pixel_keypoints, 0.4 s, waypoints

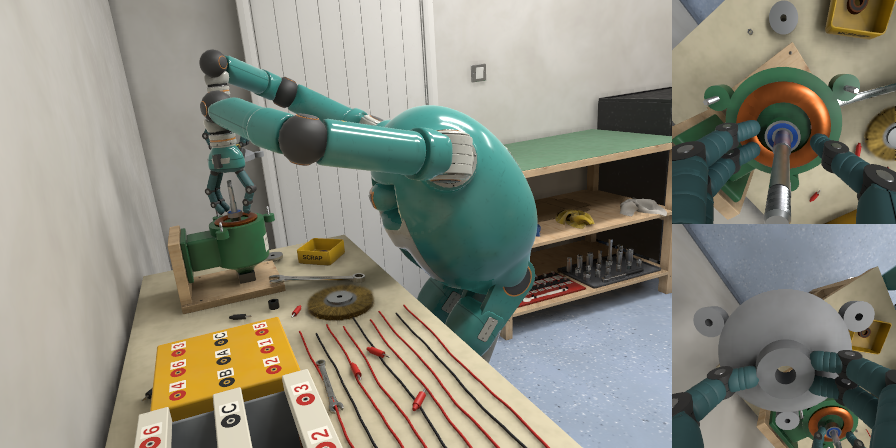R -301 -207 1380, 12 95 30, 97 -4 -24, 38, tips 0 -28 130, 12 28 131, -12 27 131. L -244 -42 1173, 10 95 30, 93 2 -37, 46, tips 0 33 146, 12 -30 146, -12 -30 147. Base. Camera 1282, -12 -95 -29

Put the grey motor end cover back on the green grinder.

R385324500386389499401388501t500517492i500485494m500486494 L382339477402415478380417476t500498500i500500500m500500499 B500500500
